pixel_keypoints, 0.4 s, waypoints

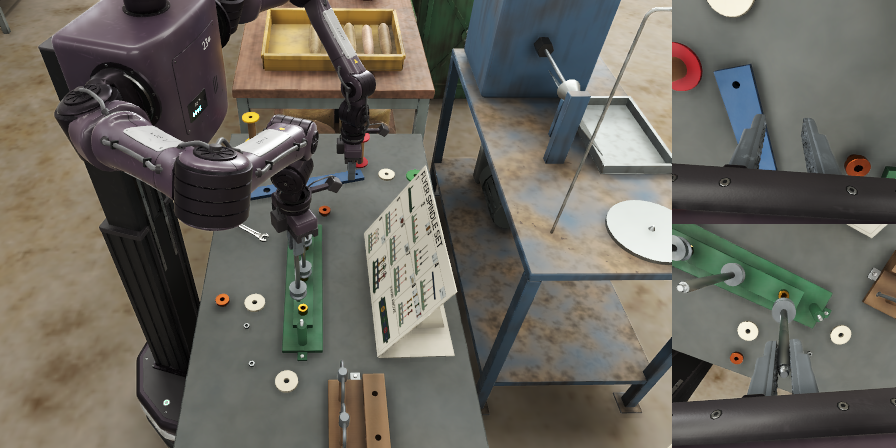R -84 47 1148, -2 69 72, 52 62 -59, 11. L 45 -156 1623, -2 70 72, 2 72 -70, 34. Base. Camera 1124, 2 -70 -72

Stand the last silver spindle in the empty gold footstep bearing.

R462484526462539521467548526 L516372500514429500514412500 B500500500
